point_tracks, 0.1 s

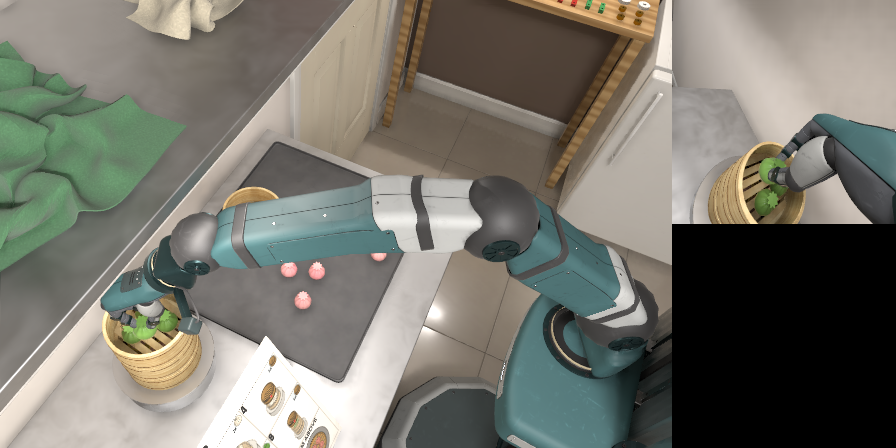R -300 151 799, -9 58 81, -100 -5 -7, 3, tips 15 34 125, 16 59 126, 7 45 63. Base. Camera 1016, 7 -58 -81
0: (121.3, 282.7, 0.702)
1: (147.9, 321.0, 0.800)
2: (132.3, 320.4, 0.798)
3: (0.015, 0.034, 0.125)
4: (0.016, 0.059, 0.126)
5: (0.007, 0.045, 0.063)
base: (0.000, 0.000, 0.000)

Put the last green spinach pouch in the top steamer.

0: (123.2, 283.8, 0.706)
1: (147.7, 321.9, 0.803)
2: (134.5, 321.3, 0.802)
3: (0.017, 0.046, 0.120)
4: (0.018, 0.048, 0.122)
5: (0.006, 0.045, 0.064)
